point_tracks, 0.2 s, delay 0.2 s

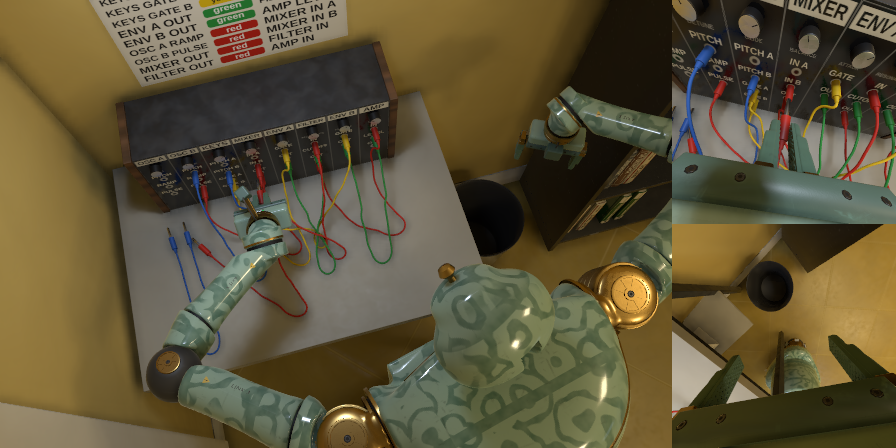R 476 -150 1427, 6 36 93, 97 20 -14, 110. L -164 -53 1374, -14 -45 88, 97 -25 2, 12. Base. Camera 2227, -6 -36 -93
0: (557.8, 131.2, 1.316)
1: (514.9, 152.0, 1.437)
2: (572.8, 162.7, 1.418)
10: (262.3, 223.6, 1.268)
11: (267.3, 197.1, 1.374)
12: (253.2, 200.8, 1.373)
base: (0.000, 0.000, 0.000)

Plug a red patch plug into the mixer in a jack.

0: (557.7, 131.3, 1.316)
1: (514.8, 152.0, 1.437)
2: (572.8, 162.7, 1.418)
10: (261.4, 207.9, 1.282)
11: (264.4, 183.1, 1.388)
12: (255.6, 185.3, 1.387)
